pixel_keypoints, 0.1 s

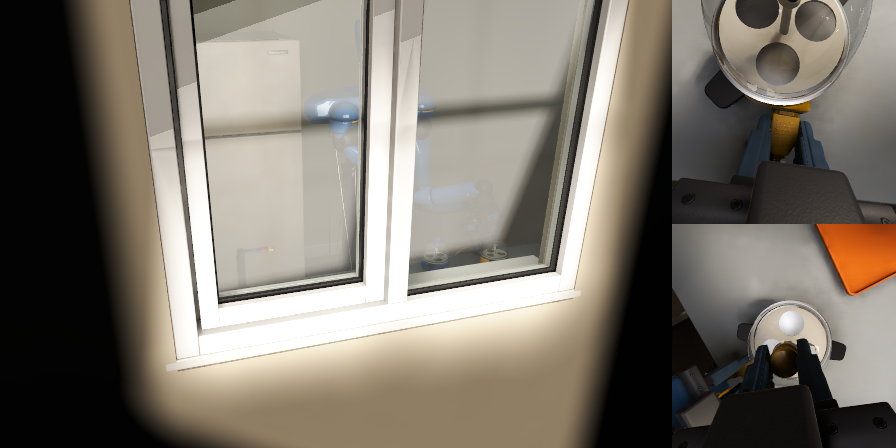R 676 50 2358, 33 87 36, 1 38 -93, 26. L 638 120 2465, 15 98 -16, -96 11 -26, 26. Base. Camera 1094, 0 -92 -39

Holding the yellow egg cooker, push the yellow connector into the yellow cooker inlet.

R650484504655519501656523512 L638500497642539497646538494 B500500500
